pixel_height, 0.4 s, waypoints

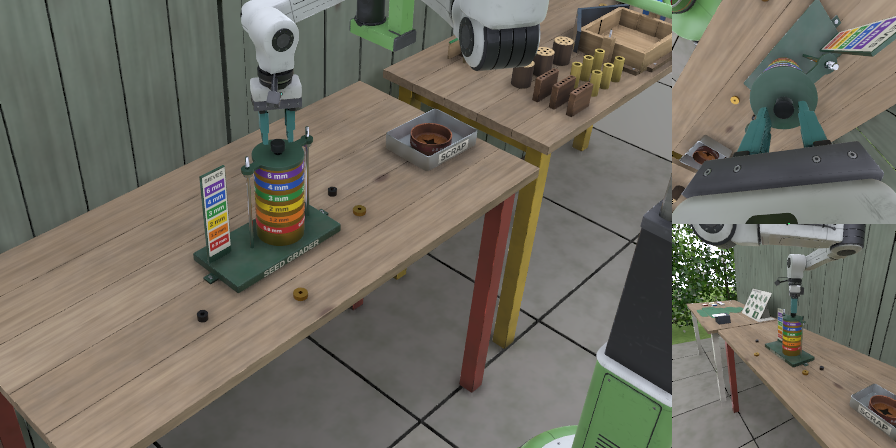R -105 933 1485, 0 100 0, -98 0 -20, 40. Base. Camera 1201, 1 62 79, 100 -1 0

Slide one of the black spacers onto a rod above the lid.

R278118278500492500500 B500500500
